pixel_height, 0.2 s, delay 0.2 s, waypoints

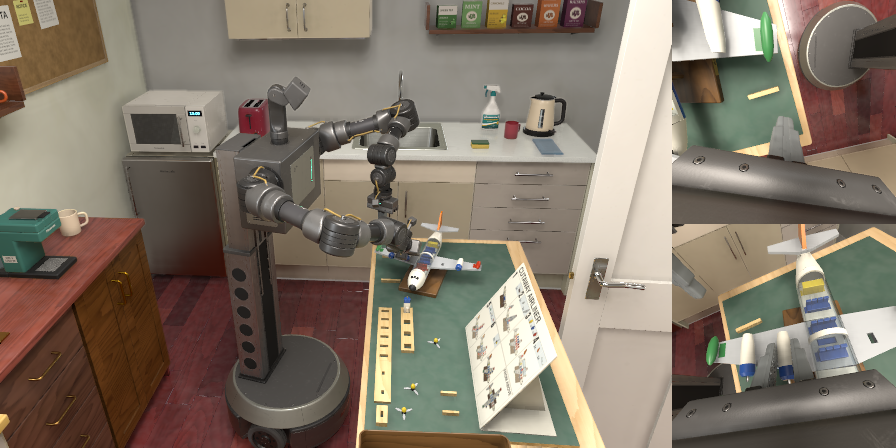R 234 963 1621, 26 67 70, 94 -1 -34, 19. L 155 945 1793, 0 100 0, -81 0 58, 0. Base. Camera 1080, -1 46 89, 100 2 0

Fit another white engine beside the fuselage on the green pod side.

R407254106499499501490 L381225134499500501500
